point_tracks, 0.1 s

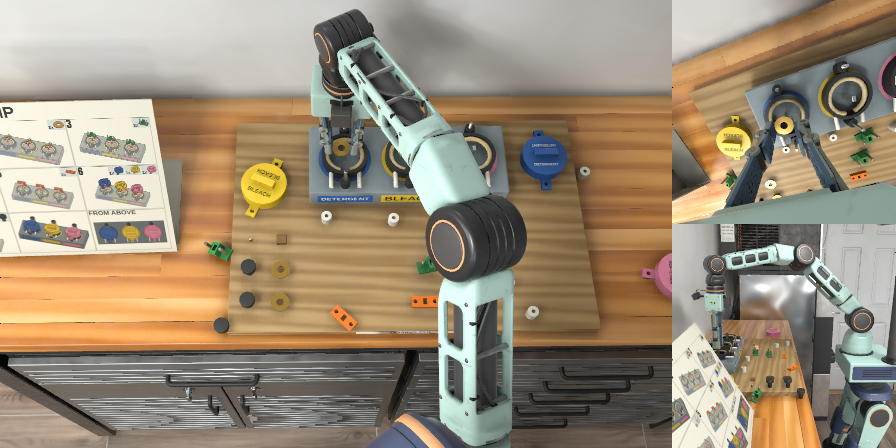R 10 -142 1287, -1 42 91, 100 5 -2, 30. Base. Camera 1239, 1 -42 -91
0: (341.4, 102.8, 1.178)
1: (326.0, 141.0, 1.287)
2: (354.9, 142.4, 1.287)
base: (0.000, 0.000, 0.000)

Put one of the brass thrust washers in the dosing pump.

0: (342.3, 102.9, 1.180)
1: (329.5, 140.8, 1.290)
2: (353.3, 142.0, 1.289)
